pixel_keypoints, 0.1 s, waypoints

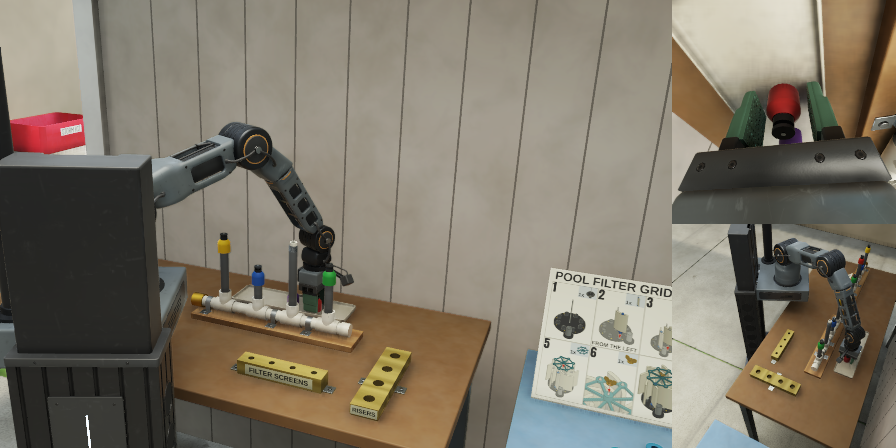R -54 210 1743, -3 95 32, -43 28 -86, 46. Base. Camera 774, 3 -95 -31

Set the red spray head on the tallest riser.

R480554500482611495475621505 B500500500
